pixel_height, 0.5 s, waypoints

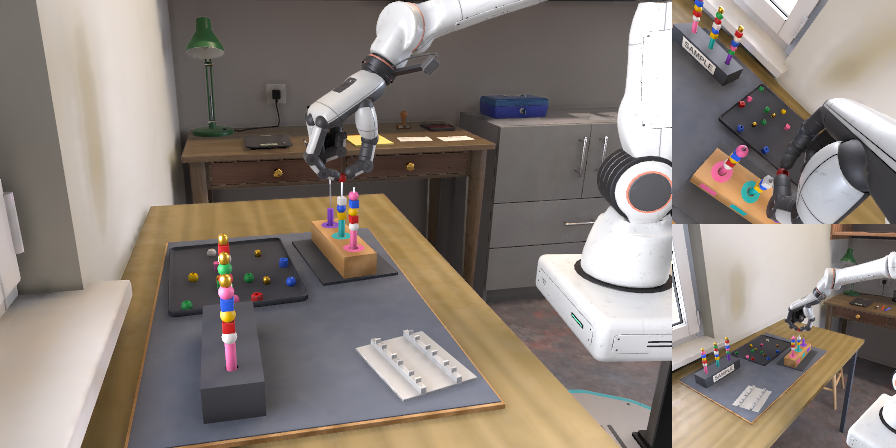R 8 266 996, 0 100 0, -92 0 -38, 1, tips 25 50 155, 26 82 157, 9 63 93, -15 60 83, -31 58 75. Base. Camera 427, 0 33 94, 100 0 0

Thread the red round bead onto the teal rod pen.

R340194134500500500499t500502499i500497498m500500500r500500499l500500500 B500500500
